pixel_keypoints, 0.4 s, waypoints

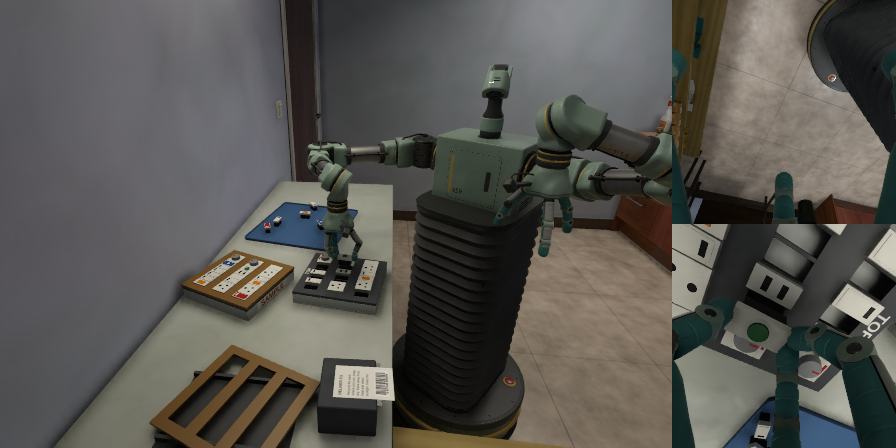R 7 94 1127, 2 91 41, -97 -9 25, 28, tips 0 -48 148, 6 7 145, -6 7 145. L 433 17 800, 1 90 43, -70 -30 65, 142, tips 0 82 147, 71 -41 147, -71 -41 147. Base. Camera 658, -1 -90 -43

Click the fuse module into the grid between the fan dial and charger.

R501499508507552509496550506t500521496i489488491m511488491 L710432500
